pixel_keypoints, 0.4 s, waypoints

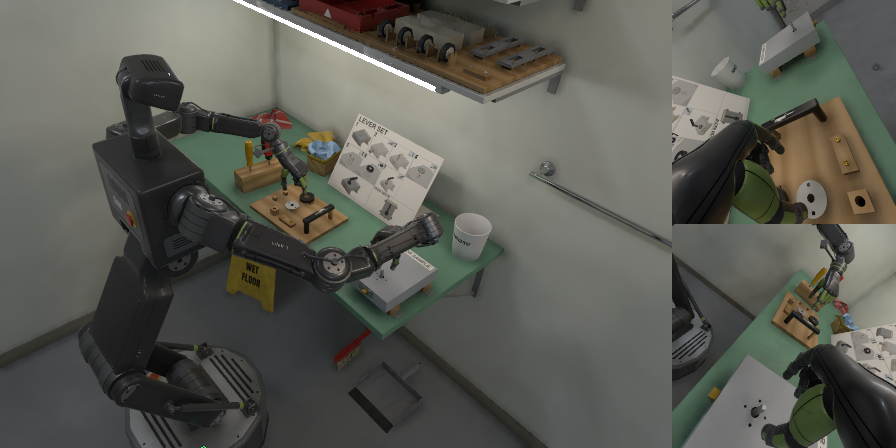R 139 100 1476, -10 74 67, -65 -56 52, 40, tips 15 9 125, 15 85 125, 6 44 74, -10 40 66, -21 39 59. L -148 -117 1796, -4 78 62, -86 -34 38, 44, tips 15 -6 125, 15 -87 125, 6 -44 74, -10 -40 66, -21 -39 60. Base. Camera 1147, 4 -78 -63

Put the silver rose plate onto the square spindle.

R553505500555561499538539502t500500500i500500500m500500500r500500500l500500500 L455414520447452520464462518t500500500i501499500m500500500r500500500l500500500 B500500500
